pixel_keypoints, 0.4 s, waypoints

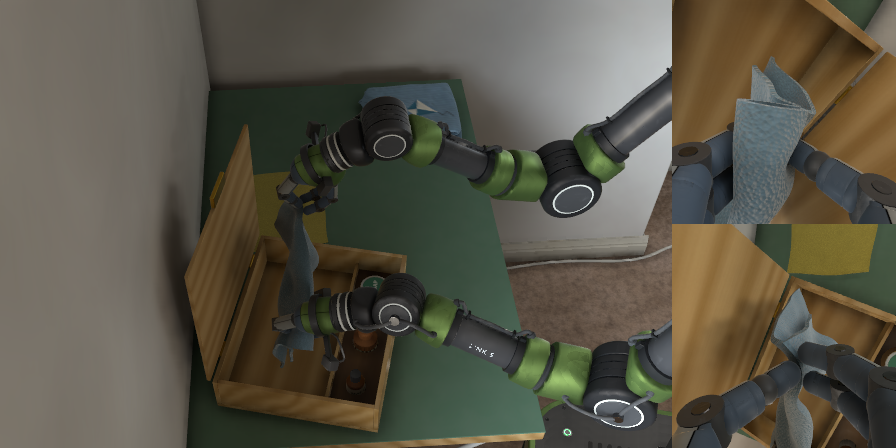R -67 -35 1463, -35 48 80, 91 -3 42, 0, tips 0 2 140, 12 18 146, -12 20 146. L -75 175 1451, -49 26 83, -87 -6 -49, 0, tips 0 7 142, 12 -9 145, -12 -8 144. Base. Camera 1349, -1 -66 -75

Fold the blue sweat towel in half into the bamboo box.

R499409538458470522468472524t500512494i500483493m500486495 L480597478434638468445644467t500485493i500513494m500511495
